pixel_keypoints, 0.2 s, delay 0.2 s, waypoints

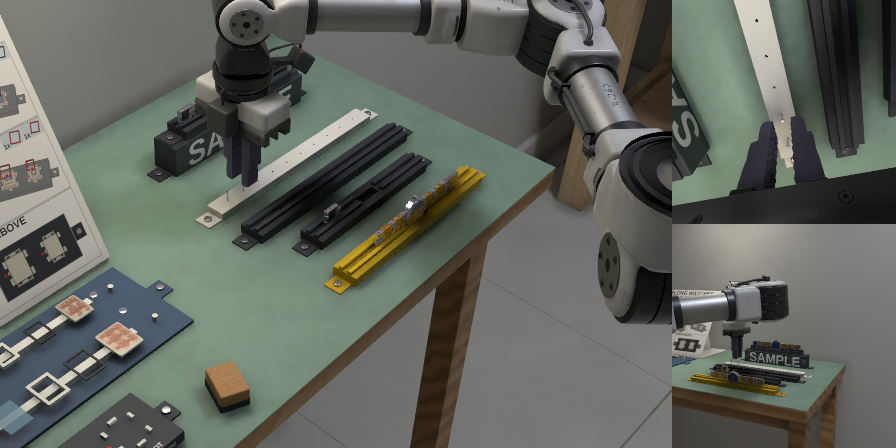R -115 -65 1378, -6 77 63, 78 43 -45, 14. Camera 1688, 7 -78 -63

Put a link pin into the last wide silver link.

R406303503395415503415433503
